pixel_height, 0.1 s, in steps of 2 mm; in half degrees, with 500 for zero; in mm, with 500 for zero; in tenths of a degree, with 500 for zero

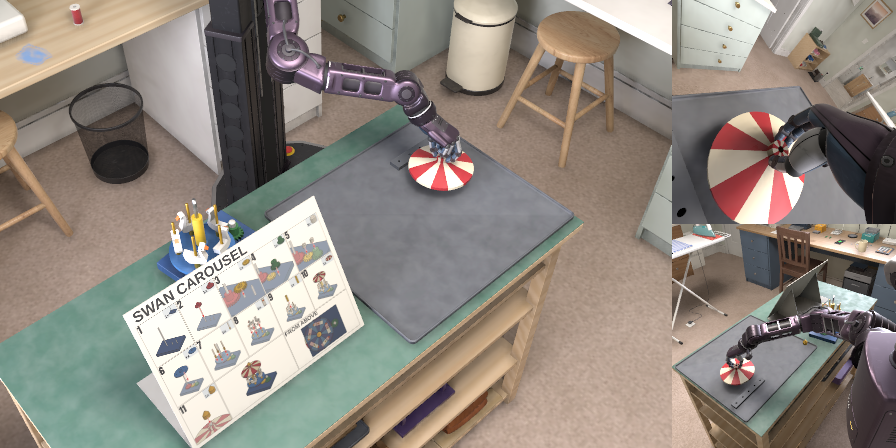R 248 1315 1421, 0 100 0, 94 0 -35, 18, tips 13 24 105, 20 54 105, 5 55 105, -9 35 48, -18 35 43. Base. Camera 2197, 0 74 68, 100 0 0

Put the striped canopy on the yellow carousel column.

R422152453500511500485t500512497i499496499m500493497r500500500l501499501 B500500500
